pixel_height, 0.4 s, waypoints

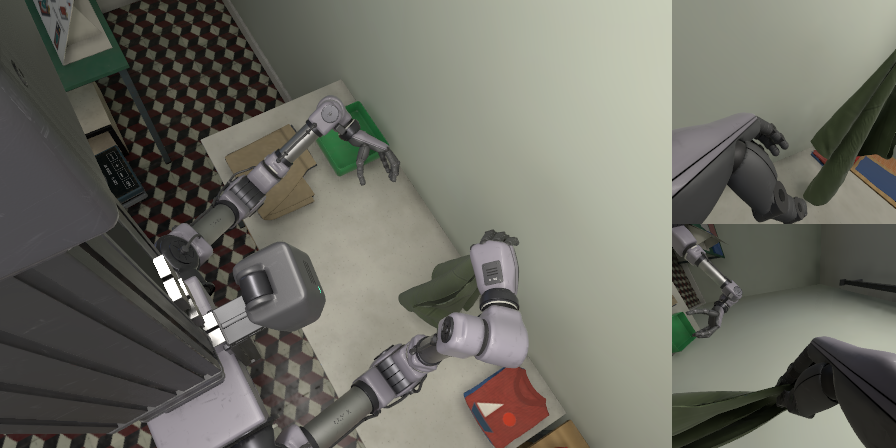R 366 930 335, 52 62 58, -43 -40 81, 0, tips 11 43 124, 21 50 126, 5 54 127, -11 47 121, -28 48 109. L 185 1240 638, 15 57 -81, -99 5 -15, 68, tips 15 -6 124, 24 -88 126, 5 -88 125, -14 -88 121, -36 -87 110. Base. Camera 1641, 5 93 37, 100 -6 0

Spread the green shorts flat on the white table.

R496251711500500500501t512545470i498471484m500482490r500500500l500500500 L377178401500500500499t500500500i500500499m500499501r500500500l500499500
